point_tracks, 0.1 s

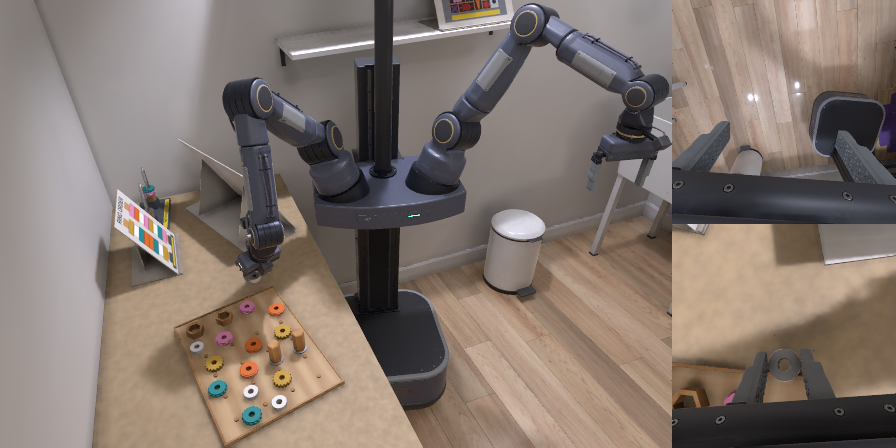R -231 137 1329, -28 51 81, 75 -41 52, 33. L 676 -100 1150, 5 82 57, -100 9 -4, 110. Base. Camera 1730, -5 -82 -57
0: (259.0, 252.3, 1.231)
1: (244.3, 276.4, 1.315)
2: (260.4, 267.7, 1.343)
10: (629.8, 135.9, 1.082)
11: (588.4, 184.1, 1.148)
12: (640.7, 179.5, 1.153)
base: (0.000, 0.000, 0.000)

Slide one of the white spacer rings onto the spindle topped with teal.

0: (246.5, 239.3, 1.256)
1: (237.8, 261.3, 1.348)
2: (243.9, 258.0, 1.359)
10: (629.6, 135.8, 1.082)
11: (588.3, 184.0, 1.148)
12: (640.6, 179.4, 1.153)
